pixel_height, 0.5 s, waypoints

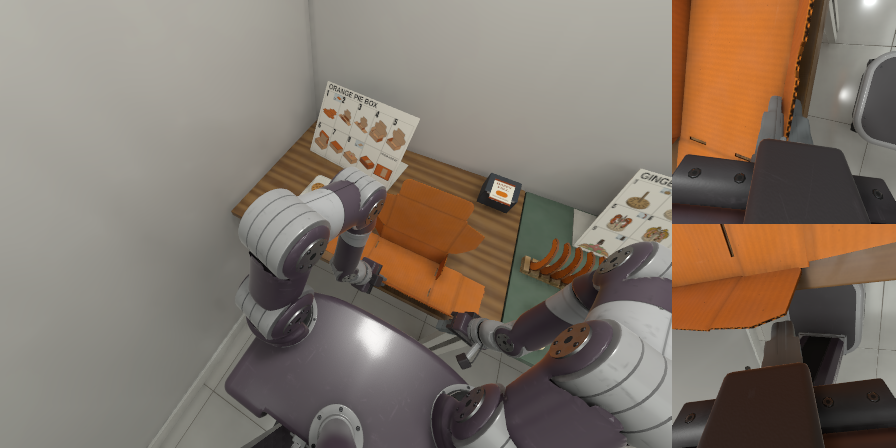R 313 800 152, -34 90 28, 77 44 -46, 0. L 147 810 296, 56 81 13, -44 43 -79, 7. Base. Camera 836, 0 84 54, 100 0 0

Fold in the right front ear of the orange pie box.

R445315047500500500501 L381277028469500517493 B500500500
